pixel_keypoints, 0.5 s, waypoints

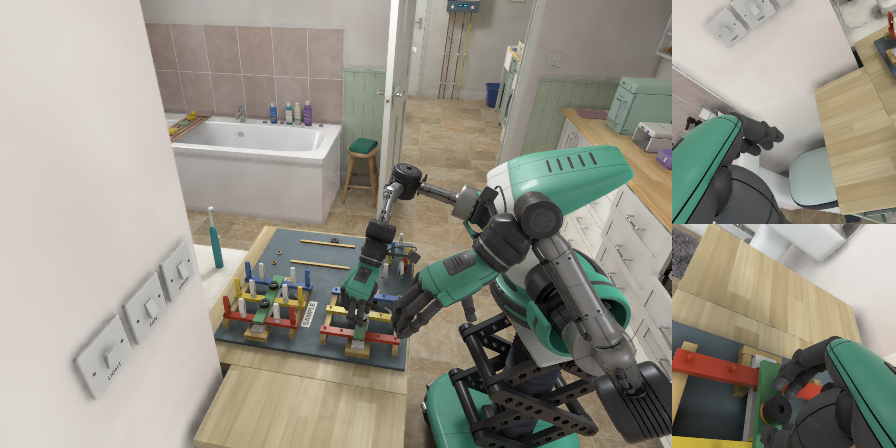R 68 235 1049, -1 84 54, -52 45 -72, 33, tips 15 23 125, 24 71 126, 7 71 125, -10 41 66, -21 39 60. L 156 148 642, -1 85 53, 100 -4 8, 96, tips 15 12 123, 21 -106 124, 4 -106 125, -13 -107 122, -28 -104 102. Base. Camera 831, 1 -85 -53

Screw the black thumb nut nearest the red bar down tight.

R528581501521626499529643503t499499499i500500500m500500500r500500500l501500499 L608547500633635500561642500 B501499500
